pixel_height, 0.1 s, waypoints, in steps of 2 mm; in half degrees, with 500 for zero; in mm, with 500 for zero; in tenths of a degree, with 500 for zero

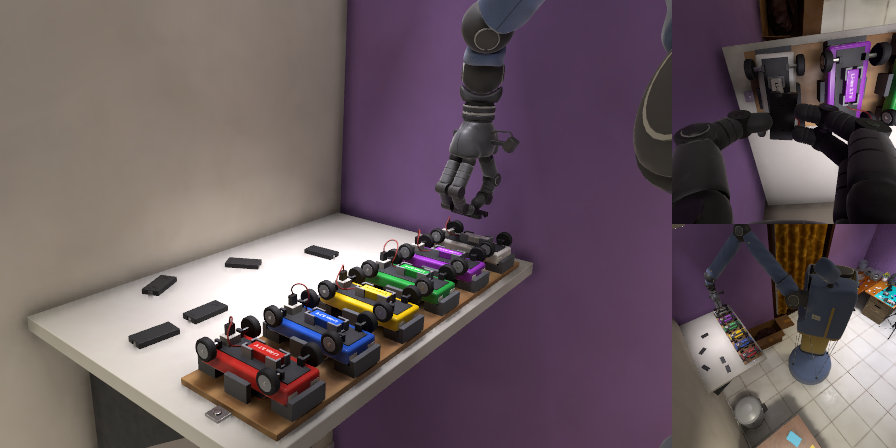R 272 316 1092, 0 100 1, -75 1 -66, 24, tips 0 -26 159, 15 21 160, -15 21 160. Base. Camera 1231, 1 31 95, 100 -3 0

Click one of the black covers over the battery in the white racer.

R478214454500482500486t500508496i500494497m500494497 B500500500
